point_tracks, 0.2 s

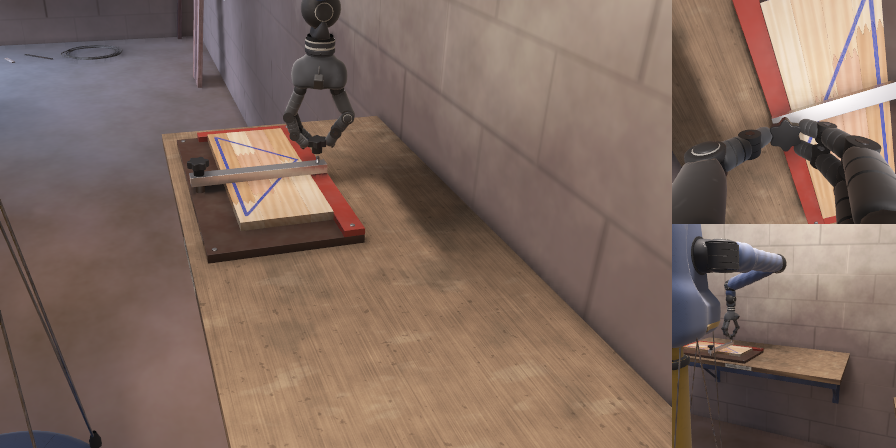R -38 -183 1468, -3 88 48, -100 -6 4, 30, tips 0 -27 176, 15 28 178, -15 24 177. Base. Camera 1475, 2 -88 -48
0: (318.3, 80.1, 1.411)
1: (328.9, 136.6, 1.467)
2: (305.0, 135.3, 1.469)
3: (0.000, -0.027, 0.176)
4: (0.015, 0.028, 0.178)
5: (-0.015, 0.024, 0.177)
base: (0.000, 0.000, 0.000)

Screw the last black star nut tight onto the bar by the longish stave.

0: (318.2, 80.0, 1.411)
1: (325.3, 136.2, 1.468)
2: (308.6, 135.3, 1.469)
3: (0.000, -0.011, 0.171)
4: (0.015, 0.011, 0.173)
5: (-0.015, 0.015, 0.175)
base: (0.000, 0.000, -0.001)
